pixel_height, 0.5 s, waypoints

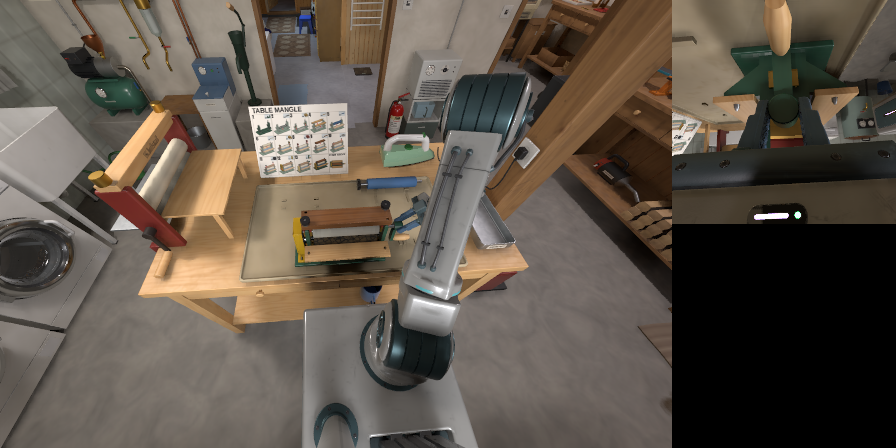R 214 614 441, -71 71 -5, 8 1 -100, 29. Base. Camera 741, 0 81 59, 100 0 0

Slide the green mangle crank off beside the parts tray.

R416219140498504484490
